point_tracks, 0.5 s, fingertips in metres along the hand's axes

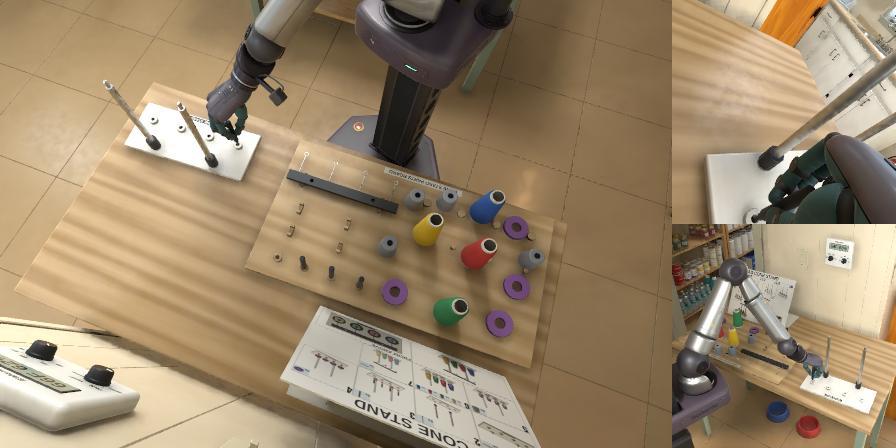R -243 -218 911, -8 36 93, -85 46 -25, 2, tips 16 38 124, 21 55 126, 3 55 125, -12 49 122, -28 51 109. Base. Camera 871, 2 -34 -94
0: (222.9, 97.7, 0.800)
1: (237.0, 129.5, 0.914)
2: (228.5, 133.2, 0.908)
3 thumb: (0.016, 0.038, 0.124)
4 index: (0.021, 0.055, 0.126)
5 middle: (0.003, 0.055, 0.125)
6 ring: (-0.012, 0.049, 0.122)
7 little: (-0.028, 0.051, 0.109)
base: (0.000, 0.000, 0.000)

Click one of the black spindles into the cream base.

0: (225.5, 99.9, 0.805)
1: (237.8, 131.6, 0.918)
2: (230.1, 134.9, 0.913)
3 thumb: (0.017, 0.053, 0.118)
4 index: (0.020, 0.045, 0.122)
5 middle: (0.004, 0.049, 0.123)
7 little: (-0.028, 0.052, 0.109)
